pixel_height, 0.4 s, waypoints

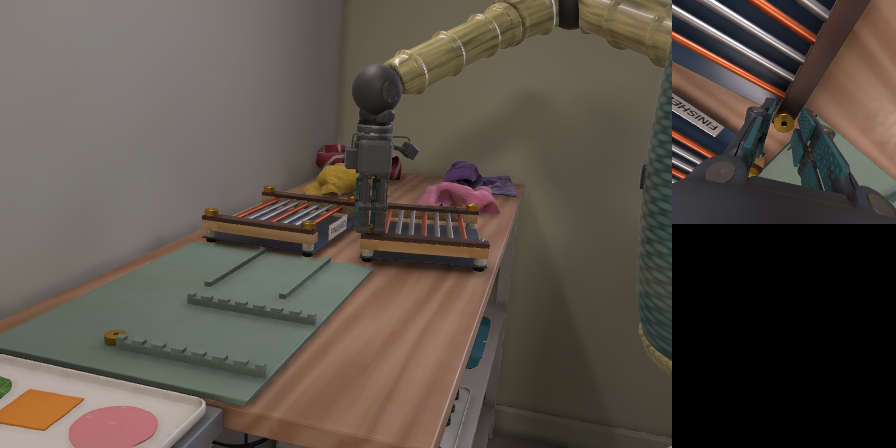R 74 288 1186, 0 100 0, 8 0 -100, 32. Base. Camera 366, 1 24 97, 100 -5 0

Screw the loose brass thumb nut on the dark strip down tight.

R369219078500484500482 B500500500
